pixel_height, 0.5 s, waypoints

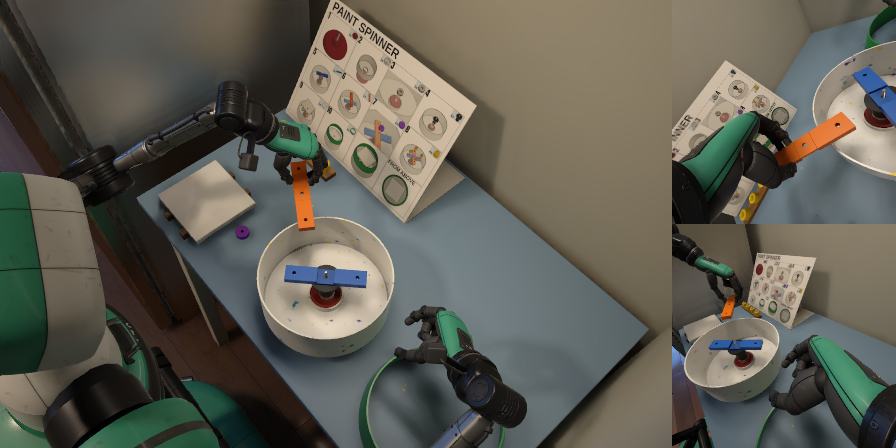R 122 923 366, -60 77 22, 33 -1 94, 25, tips 15 19 124, 15 75 126, 6 43 74, -10 40 66, -21 39 60. L -60 920 683, 0 100 -1, -99 0 -14, 24, tips 15 -26 124, 23 -64 126, 6 -65 125, -10 -43 56, -22 -42 51. Base. Camera 1096, 1 85 53, 100 -1 0

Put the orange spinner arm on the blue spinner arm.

R406335173500500500501t500501500i500500500m500500499r500500499l500500500 L324235174498517500485t505464486i498519493m499515493r500500500l501500500
